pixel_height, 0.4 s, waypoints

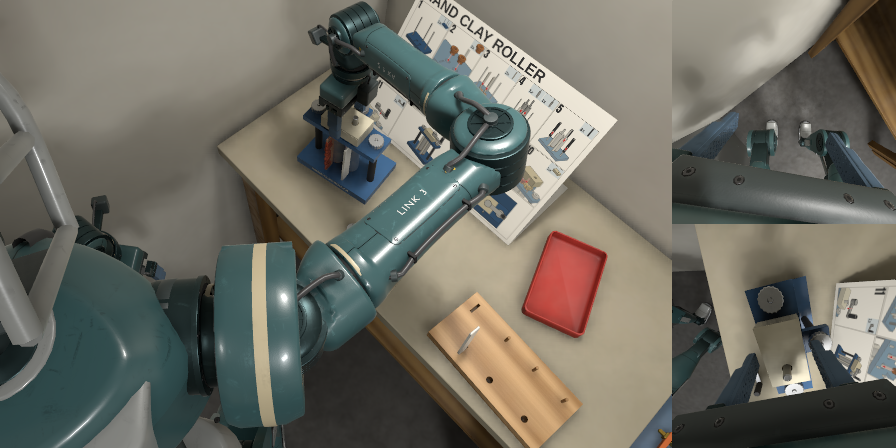R 44 812 619, 0 100 0, 59 0 80, 66. L -349 959 378, 2 99 17, 99 1 -13, 110. Base. Camera 981, 3 89 45, 100 -3 0

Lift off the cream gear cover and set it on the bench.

R347116168500500500491 L127271021 B500500500
